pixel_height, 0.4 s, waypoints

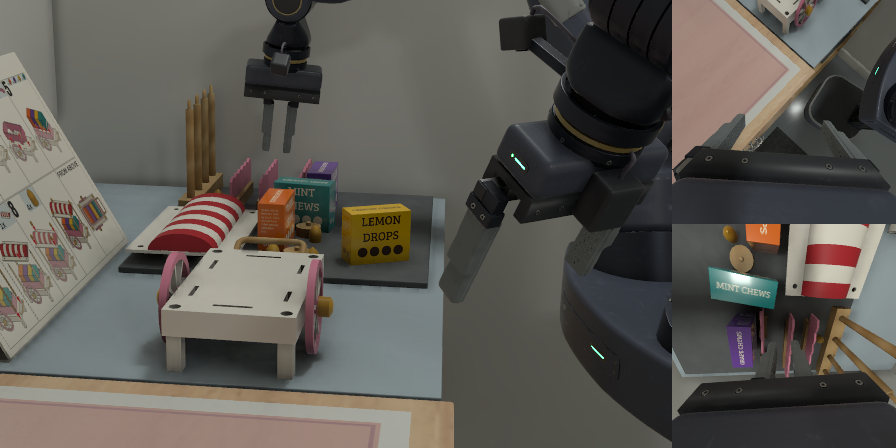R -83 324 1573, -10 99 12, -99 -9 -5, 20. L 138 237 722, -25 88 40, 85 0 53, 110. Base. Camera 444, 1 28 96, 100 -2 0

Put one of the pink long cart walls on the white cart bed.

R268146101486517490500 L524272204499500500500 B500500500
